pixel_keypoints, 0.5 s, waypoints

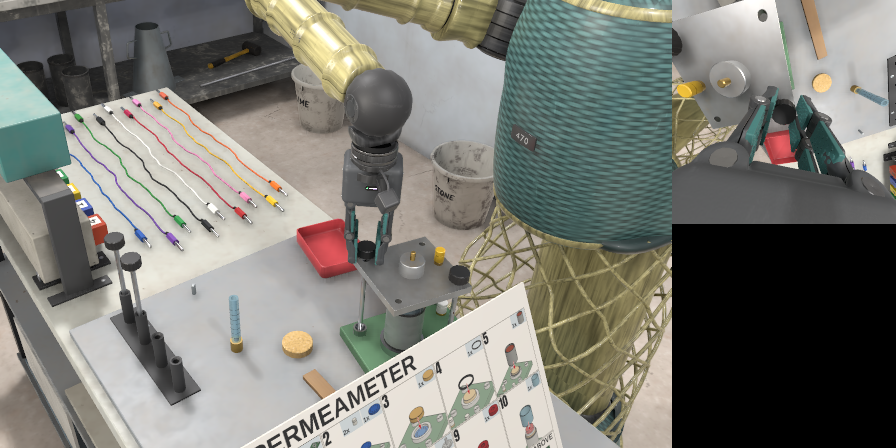R 46 30 1018, -4 81 59, -100 -7 3, 27. Base. Camera 840, 4 -81 -59

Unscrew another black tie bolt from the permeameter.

R535427500539547479520513520 B500500500
